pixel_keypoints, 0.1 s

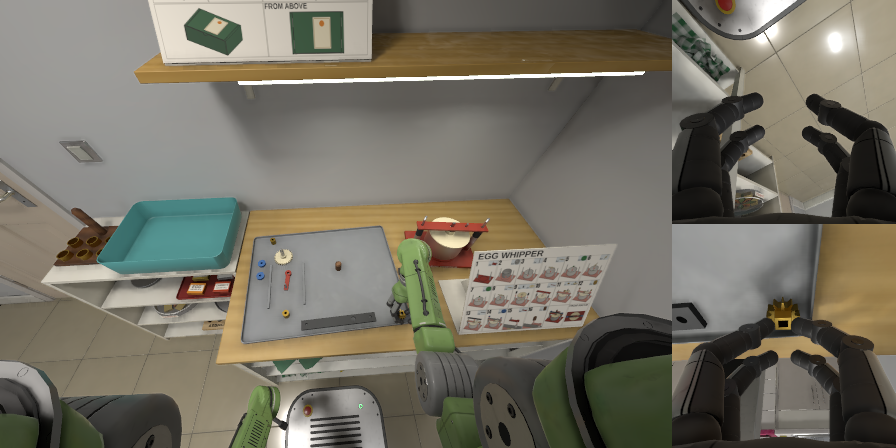R 223 302 766, 3 88 47, 100 -5 4, 15, tips 19 -16 145, 18 15 145, -18 14 145, -18 -14 145. L -261 683 830, -23 70 67, -45 53 -71, 40, tips 18 28 147, 18 -28 147, -18 -28 147, -18 28 147. Base. Camera 1680, 0 -64 -77

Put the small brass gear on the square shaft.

R571595500562636500571635500t500504500i500495499m500495499r500505499 L427777500421796505430773496i500500500m500500500r500501500 B500500500
